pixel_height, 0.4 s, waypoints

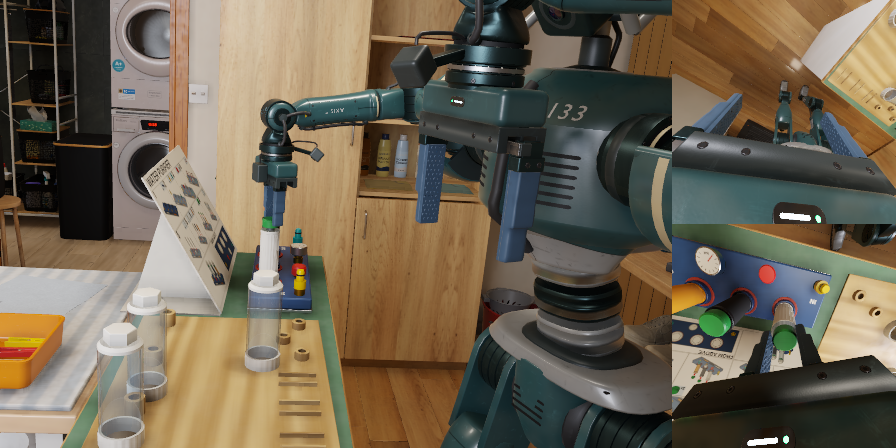R -104 341 1320, 0 100 0, 48 0 -88, 33. L 123 140 558, 0 100 0, -43 0 90, 110. Base. Camera 515, 2 25 97, 100 -7 0

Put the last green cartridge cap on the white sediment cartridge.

R272220166500500500494 B500500500
